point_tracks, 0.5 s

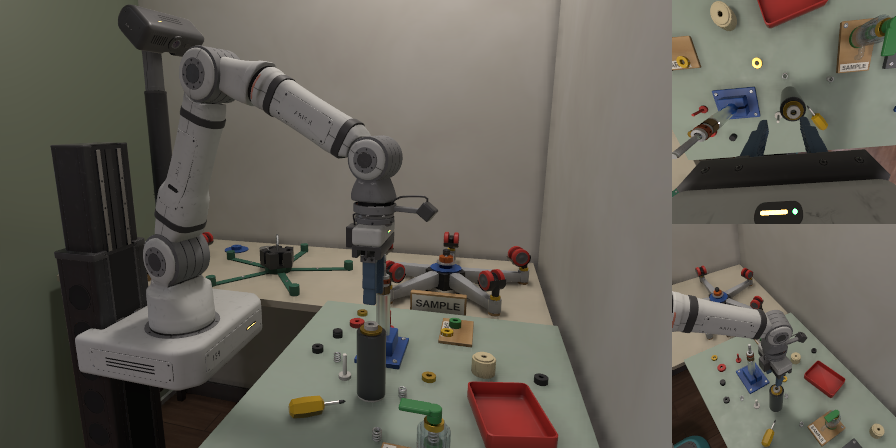R 64 114 775, 1 98 22, -31 21 -93, 45. Camera 465, -1 -98 -22
0: (373.6, 221.1, 0.749)
1: (376.9, 284.0, 0.805)
2: (368.0, 297.2, 0.744)

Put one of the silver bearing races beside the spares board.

0: (382.8, 179.2, 0.838)
1: (384.7, 239.1, 0.890)
2: (378.5, 246.4, 0.838)
